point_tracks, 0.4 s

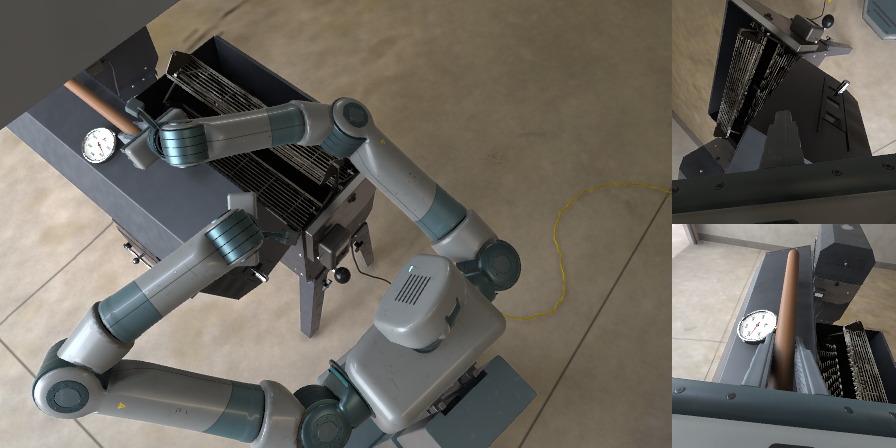R -431 -193 1056, -65 -21 73, 62 -69 37, 27. L -174 -5 1036, -6 -10 99, 2 99 10, 0. Camera 2349, 2 -44 -90
0: (153.0, 136.3, 0.969)
1: (122.2, 138.7, 1.047)
2: (139.4, 124.9, 1.065)
10: (244.4, 226.3, 0.916)
11: (251.4, 225.1, 1.037)
12: (251.0, 215.5, 1.035)

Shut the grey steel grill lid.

0: (178.6, 101.4, 0.979)
1: (147.9, 104.5, 1.059)
2: (155.4, 99.6, 1.068)
10: (257.4, 203.1, 0.927)
11: (262.2, 201.5, 1.047)
12: (261.8, 192.0, 1.044)
